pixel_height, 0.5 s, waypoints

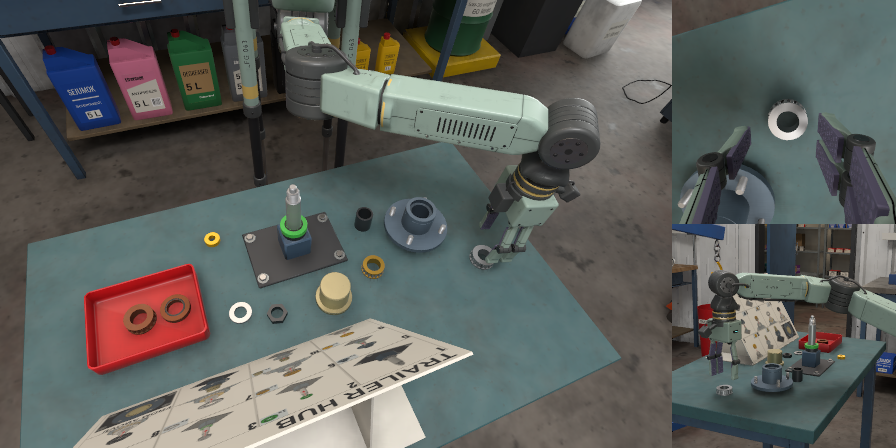R 325 576 397, 0 100 0, 12 0 -99, 60. Base. Camera 642, 6 81 58, 100 -7 0

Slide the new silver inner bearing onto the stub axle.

R485252022500500500500 B500500500
